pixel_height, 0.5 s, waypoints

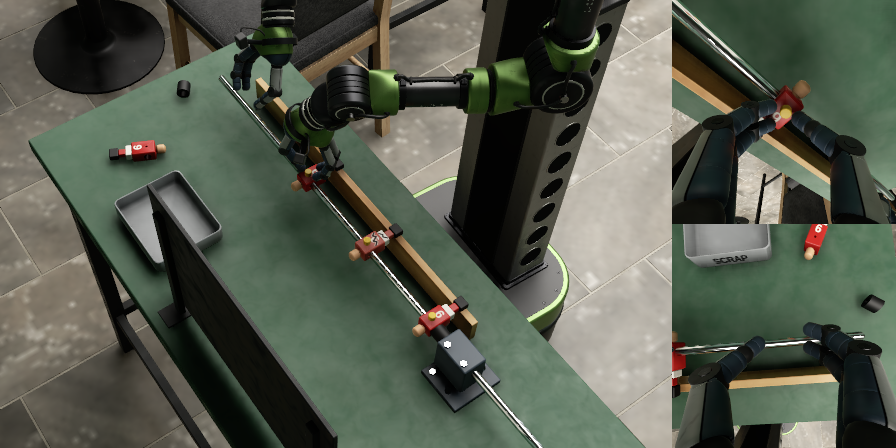R -151 1409 1286, -41 87 -29, -57 0 82, 41, tips 0 -30 145, 12 29 147, -12 29 147. L -37 1441 1132, 0 100 0, -96 0 29, 16, tips 0 17 145, 12 -16 146, -12 -16 146. Base. Camera 1530, 1 82 57, 100 -1 0

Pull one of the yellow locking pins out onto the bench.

R250092121500498500499t500501500i500500500m500500500 L309167088500501500490t500498500i500505500m500508500 B500500500
